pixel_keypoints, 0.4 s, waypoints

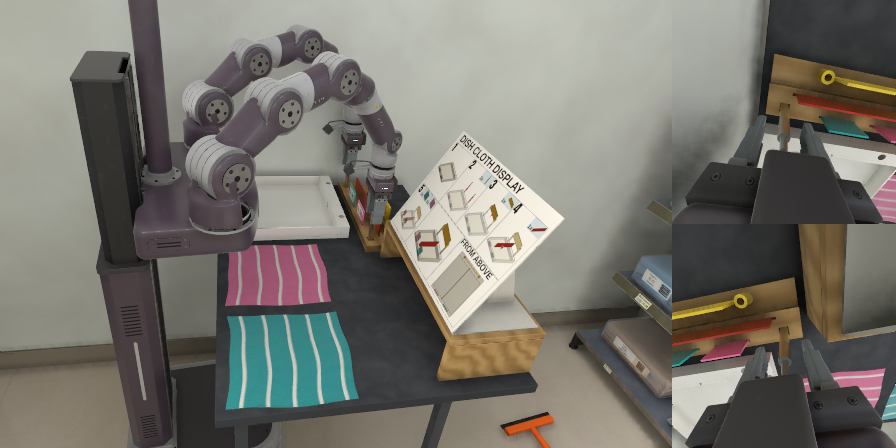R 108 -27 1343, -10 85 52, 19 53 -83, 50. L 42 -200 1616, -9 85 52, 20 53 -82, 50. Base. Camera 767, 9 -85 -52

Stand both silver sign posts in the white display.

R543427500536480488538488513 L515360500513413510510408490 B500500500
